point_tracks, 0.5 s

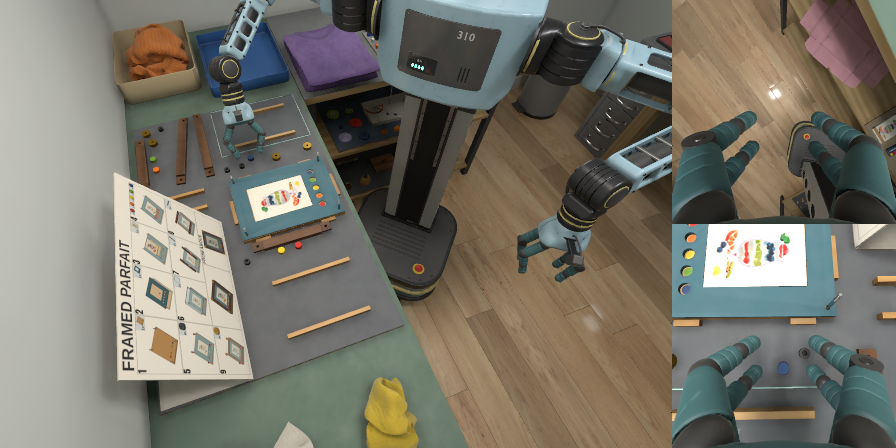R -255 -214 1081, 17 86 47, -94 28 -18, 49, tips 19 -32 131, 19 33 131, -19 33 131, -19 -33 131. L 429 87 782, -5 69 72, -97 -22 15, 56, tips 19 36 131, 19 -36 131, -19 -36 131, -19 36 131. Base. Camera 1636, -1 -54 -84
0: (235.1, 107.2, 1.024)
1: (258.9, 146.2, 1.087)
2: (235.3, 152.0, 1.075)
3: (0.019, -0.032, 0.131)
4: (0.019, 0.033, 0.131)
5: (-0.019, 0.033, 0.131)
6: (-0.019, -0.033, 0.131)
10: (568.2, 225.1, 0.695)
11: (520.9, 260.3, 0.787)
12: (558.7, 268.7, 0.776)
13: (0.019, 0.036, 0.131)
14: (0.019, -0.036, 0.131)
15: (-0.019, -0.036, 0.131)
16: (-0.019, 0.036, 0.131)
base: (0.000, 0.000, 0.000)

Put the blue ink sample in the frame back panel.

0: (236.2, 111.7, 1.039)
1: (258.4, 150.1, 1.101)
2: (238.6, 155.3, 1.090)
3: (0.019, -0.028, 0.131)
4: (0.019, 0.028, 0.131)
5: (-0.019, 0.028, 0.131)
6: (-0.019, -0.028, 0.131)
10: (568.1, 225.2, 0.695)
11: (520.8, 260.3, 0.787)
12: (558.6, 268.8, 0.776)
13: (0.019, 0.037, 0.131)
14: (0.019, -0.036, 0.130)
15: (-0.019, -0.036, 0.130)
16: (-0.019, 0.036, 0.130)
